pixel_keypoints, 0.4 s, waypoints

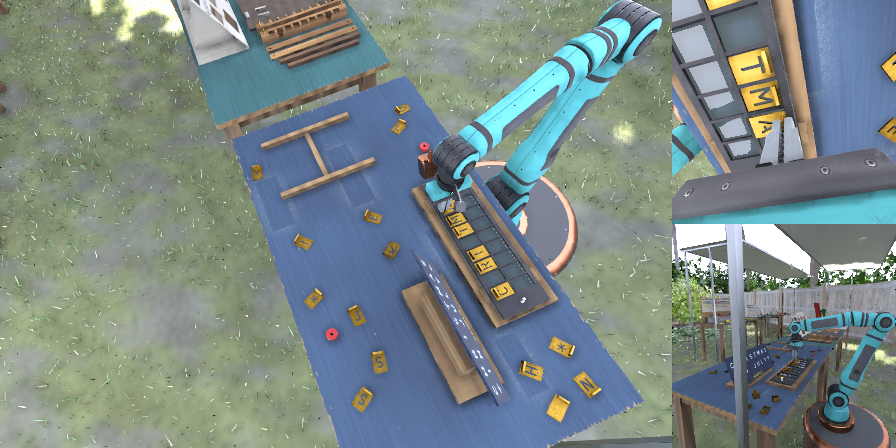R 305 -50 1158, 11 48 87, -92 37 -9, 3. Base. Camera 1918, -10 -48 -87

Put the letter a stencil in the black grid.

R611437502608471502604475502 B500500500
